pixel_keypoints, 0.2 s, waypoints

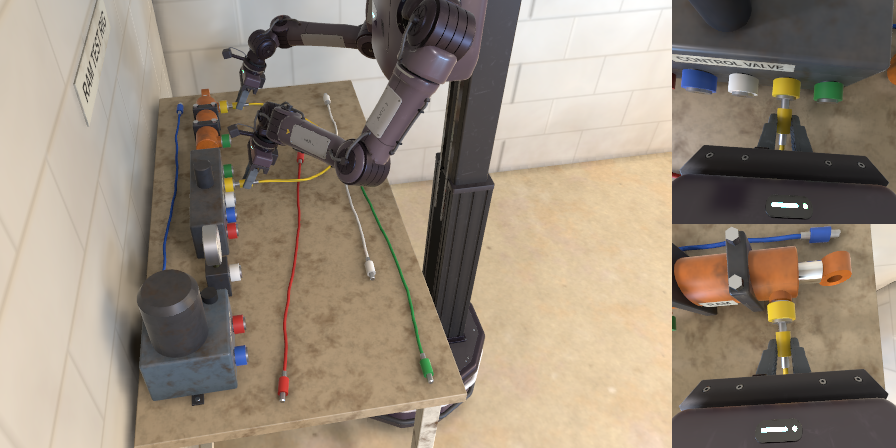R -300 -375 1926, -40 72 57, -17 -67 72, 18. L -235 -114 1644, -41 72 57, -16 -67 73, 18. Base. Camera 1088, -1 -73 -68

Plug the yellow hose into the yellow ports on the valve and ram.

R412270499400322502399316495 L422383499407432495407438503 B500500500
